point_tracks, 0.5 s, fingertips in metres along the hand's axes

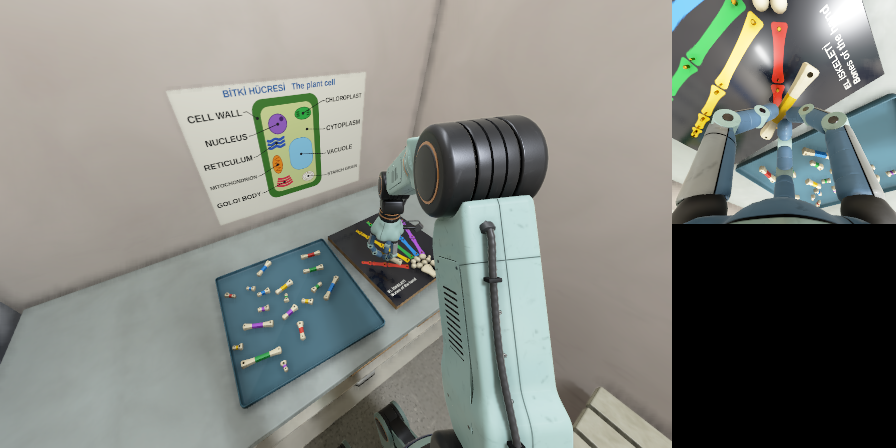R 154 97 763, 1 78 62, -56 52 -64, 9, tips 0 -16 145, 8 7 144, -9 6 144. Base. Camera 646, 0 -77 -64
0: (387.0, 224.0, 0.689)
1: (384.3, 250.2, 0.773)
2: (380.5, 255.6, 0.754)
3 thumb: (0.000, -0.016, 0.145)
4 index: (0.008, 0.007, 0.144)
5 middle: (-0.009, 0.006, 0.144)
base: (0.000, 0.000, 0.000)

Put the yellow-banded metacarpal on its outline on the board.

0: (399.5, 214.7, 0.740)
1: (395.9, 240.9, 0.821)
2: (392.8, 243.9, 0.810)
3 thumb: (0.000, -0.012, 0.143)
4 index: (0.007, 0.004, 0.143)
5 middle: (-0.006, 0.003, 0.143)
